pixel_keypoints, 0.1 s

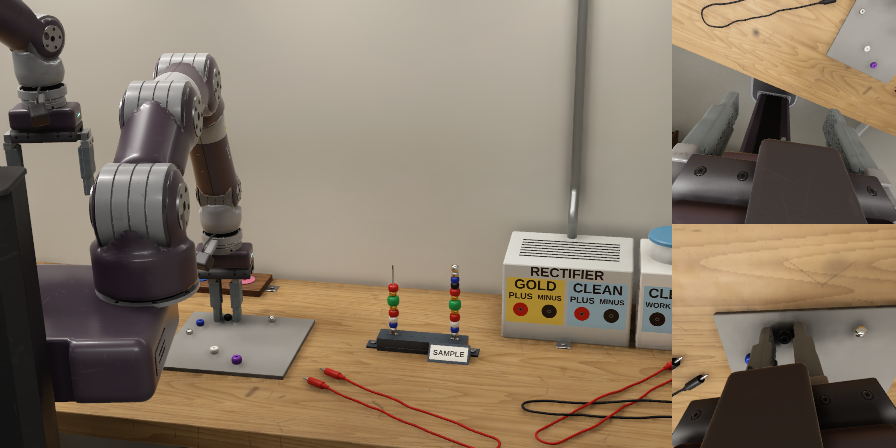R -187 153 1932, 3 94 35, 100 0 -9, 22. L -420 -57 1669, 3 94 34, 100 -2 -2, 94. Base. Camera 823, -3 -94 -34

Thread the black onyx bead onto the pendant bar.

R387535500380631500403631500 L210325500257440500182443500 B500500500
